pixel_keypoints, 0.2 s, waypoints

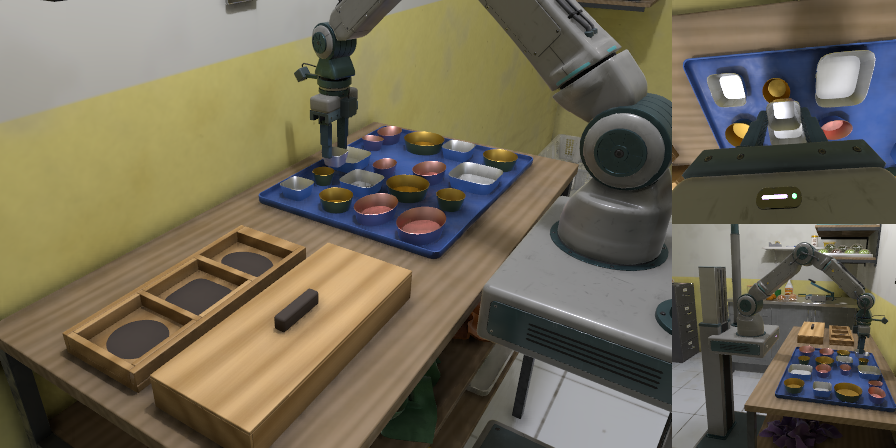R -3 -161 1249, 0 88 48, 55 -40 73, 47. Base. Camera 540, 0 -88 -48

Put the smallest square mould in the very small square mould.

R474310474468402477484389473 B500500500
